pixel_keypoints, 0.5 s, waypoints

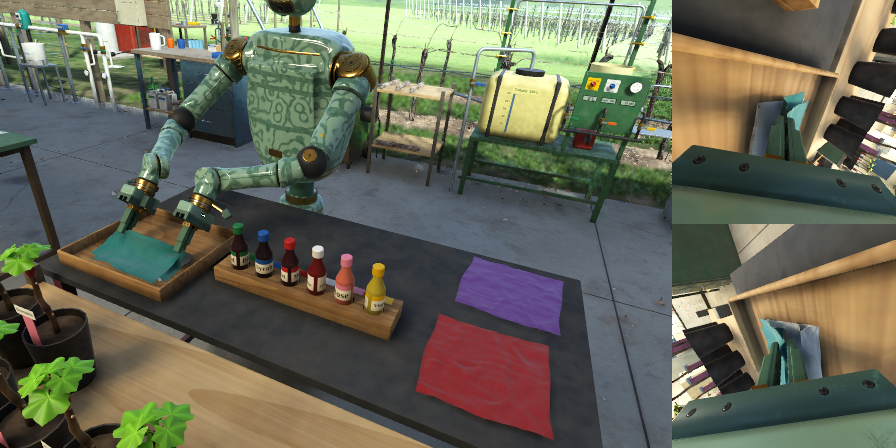R -610 17 1192, -34 91 -23, 26 32 91, 10. L -424 67 1121, -34 91 -24, -27 -34 -90, 2. Base. Camera 666, 5 -88 -48

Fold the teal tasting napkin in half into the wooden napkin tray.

R310453506288506509294510503 L363477506344535510347537503 B500500500
